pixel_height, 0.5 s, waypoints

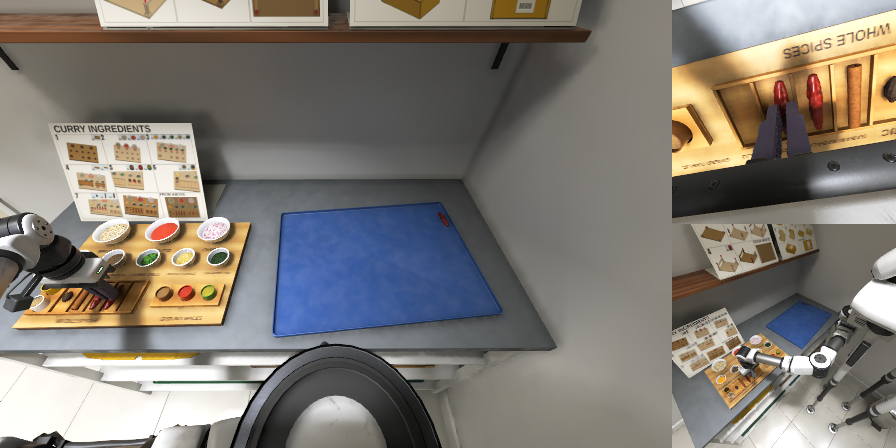R -550 546 265, 0 100 0, -100 0 -2, 7. Base. Head 0 48. Camera 592, 0 74 67, 100 0 0

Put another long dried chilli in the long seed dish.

R110292044500500500517 B500500500 E499500
